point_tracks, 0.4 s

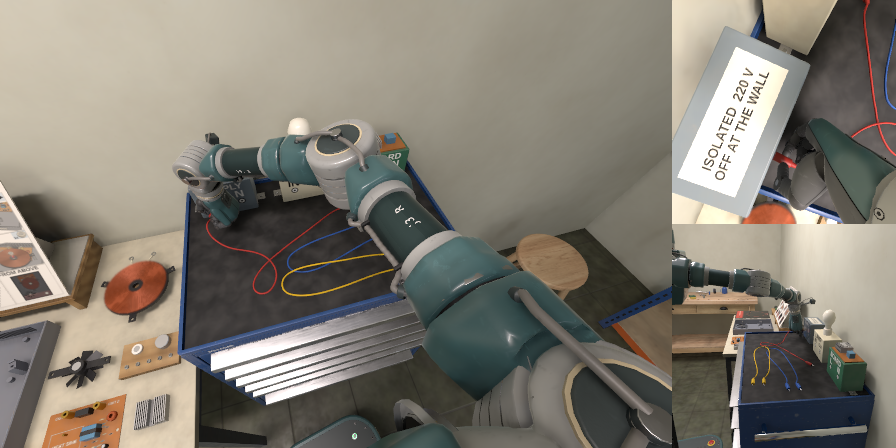R -327 -21 741, -70 37 61, 71 33 62, 2, tips 17 35 106, 18 57 107, 6 45 63, -10 43 55, -22 42 50. Base. Head -25 52. Camera 1563, 0 -62 -79
0: (231.3, 195.2, 0.668)
1: (205.2, 213.6, 0.734)
2: (213.3, 216.6, 0.747)
3: (0.017, 0.035, 0.106)
4: (0.018, 0.057, 0.107)
5: (0.006, 0.045, 0.063)
6: (-0.010, 0.043, 0.055)
7: (-0.022, 0.042, 0.050)
base: (0.000, 0.000, 0.000)
head: (-0.429, 0.901)

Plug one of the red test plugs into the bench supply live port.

0: (231.7, 194.8, 0.670)
1: (205.9, 213.2, 0.737)
2: (213.5, 215.9, 0.749)
3: (0.019, 0.046, 0.101)
4: (0.021, 0.046, 0.102)
5: (0.006, 0.046, 0.063)
